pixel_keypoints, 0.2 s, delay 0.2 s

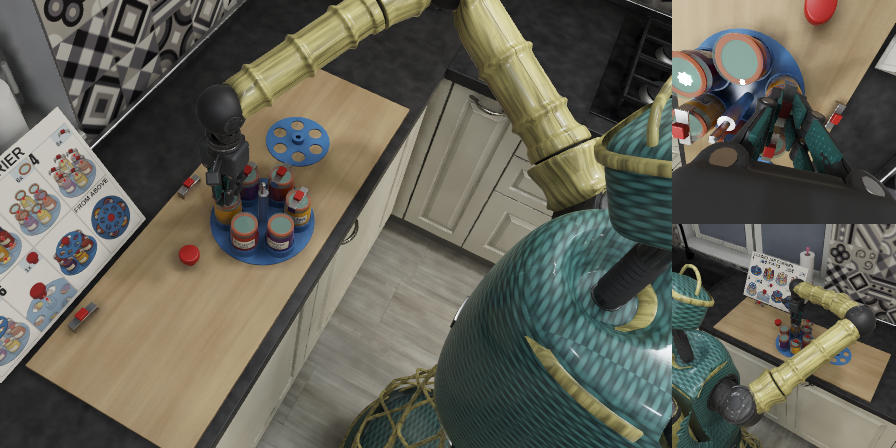R -224 -71 1219, -11 55 83, -88 -44 17, 15. Base. Camera 2036, 11 -54 -83

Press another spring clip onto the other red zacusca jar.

R388391499401454498381438500
